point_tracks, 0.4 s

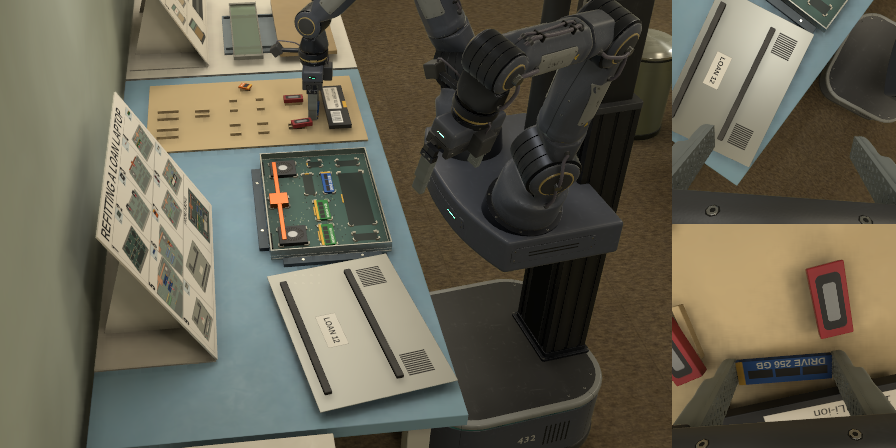R -54 -284 2212, -1 80 60, 3 -60 80, 75. L 174 -82 1427, -19 63 75, 78 -37 51, 110. Base. Camera 1907, 1 -80 -60
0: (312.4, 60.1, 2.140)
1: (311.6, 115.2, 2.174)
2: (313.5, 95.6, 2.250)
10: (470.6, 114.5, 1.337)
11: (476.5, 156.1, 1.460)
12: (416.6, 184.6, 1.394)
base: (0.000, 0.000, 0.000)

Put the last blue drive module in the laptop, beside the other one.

0: (312.2, 53.2, 2.121)
1: (311.8, 107.9, 2.159)
2: (313.2, 90.3, 2.227)
10: (470.6, 114.6, 1.337)
11: (476.5, 156.1, 1.460)
12: (416.6, 184.7, 1.394)
